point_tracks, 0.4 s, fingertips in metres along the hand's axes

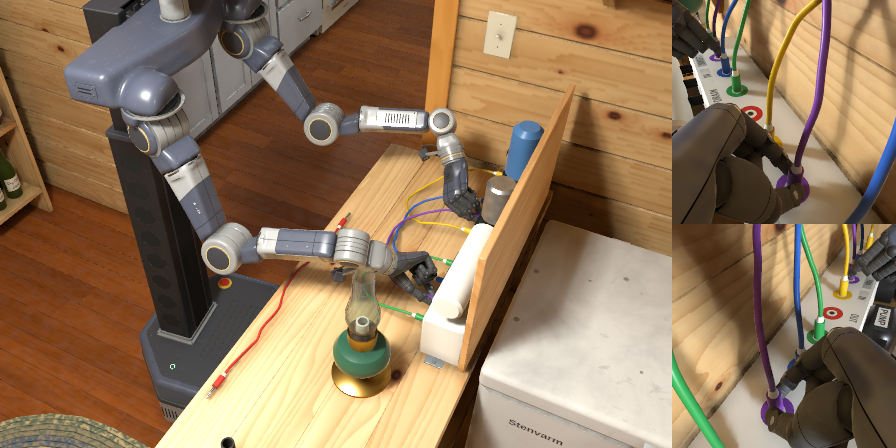R 204 157 1544, 65 75 12, 42 -48 77, 2, tips 15 35 124, 16 59 126, 7 45 63, -10 43 57, -22 42 51. L 342 -24 1734, 71 67 22, 51 -70 50, 2, tips 16 -34 124, 16 -58 126, 7 -45 63, -10 -42 57, -22 -41 51. Base. Camera 1235, -1 -73 -68
0: (393.5, 253.7, 1.529)
1: (426.9, 297.9, 1.535)
2: (430.2, 292.1, 1.552)
3 thumb: (0.015, 0.035, 0.124)
4 index: (0.016, 0.059, 0.126)
5 middle: (0.007, 0.045, 0.063)
6 ring: (-0.010, 0.043, 0.057)
7 little: (-0.022, 0.042, 0.051)
10: (441.8, 179.6, 1.708)
11: (476.9, 209.9, 1.740)
12: (473.3, 216.1, 1.729)
13 thumb: (0.016, -0.034, 0.124)
14 index: (0.016, -0.058, 0.126)
15 middle: (0.007, -0.045, 0.063)
16 ring: (-0.010, -0.042, 0.057)
17 little: (-0.022, -0.041, 0.051)
base: (0.000, 0.000, 0.000)

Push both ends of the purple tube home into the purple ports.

0: (393.7, 254.0, 1.530)
1: (427.5, 297.7, 1.536)
2: (430.5, 292.6, 1.551)
3 thumb: (0.015, 0.039, 0.123)
4 index: (0.016, 0.053, 0.124)
5 middle: (0.007, 0.045, 0.064)
6 ring: (-0.010, 0.043, 0.056)
7 little: (-0.022, 0.041, 0.051)
10: (441.8, 180.1, 1.710)
11: (477.0, 210.6, 1.740)
12: (473.7, 216.3, 1.730)
13 thumb: (0.016, -0.041, 0.122)
14 index: (0.017, -0.052, 0.124)
16 ring: (-0.010, -0.043, 0.056)
17 little: (-0.021, -0.041, 0.051)
